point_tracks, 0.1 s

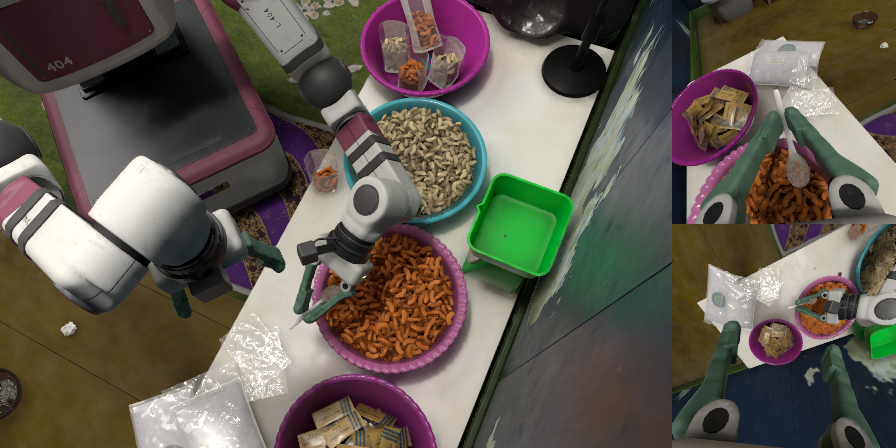R -121 64 636, 11 36 93, 90 -44 6, 100. L -44 133 881, -49 79 36, -73 -60 31, 5. Camera 1119, -11 -36 -93
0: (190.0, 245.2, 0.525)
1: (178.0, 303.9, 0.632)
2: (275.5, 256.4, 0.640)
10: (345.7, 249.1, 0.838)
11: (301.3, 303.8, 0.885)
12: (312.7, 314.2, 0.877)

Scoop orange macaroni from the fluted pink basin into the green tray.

0: (190.1, 245.2, 0.525)
1: (178.0, 303.8, 0.632)
2: (275.5, 256.3, 0.640)
10: (364.7, 263.2, 0.840)
11: (316.4, 321.6, 0.870)
12: (326.1, 330.0, 0.864)
